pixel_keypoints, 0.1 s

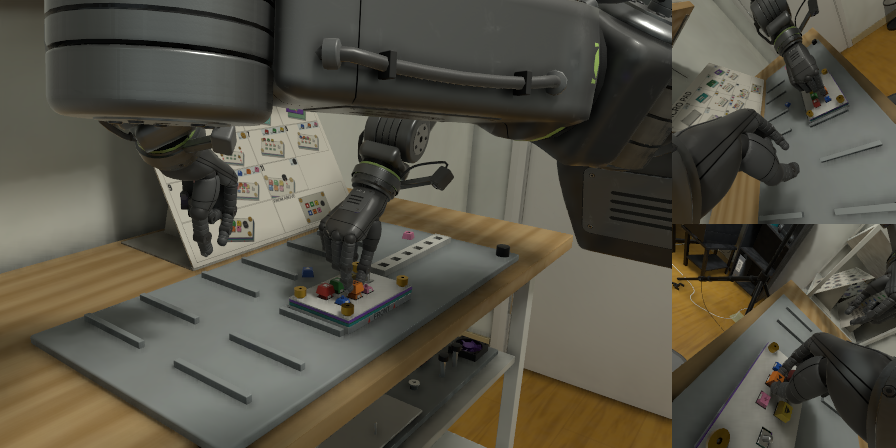R 24 72 792, -3 95 30, -64 21 -74, 2, tips 12 29 104, 13 51 106, 6 36 54, -8 33 50, -17 32 46. L -131 18 675, -3 95 30, -32 27 -91, 11, tips 12 -23 104, 12 -56 105, 6 -36 62, -8 -33 56, -18 -33 50. Base. Camera 361, 3 -95 -30

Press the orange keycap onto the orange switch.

R521450500522582498513589502t501512496i502488497m500500500r500500500l500500500 L375359500371531497387516503t500500500i500500500m500500500l500500500
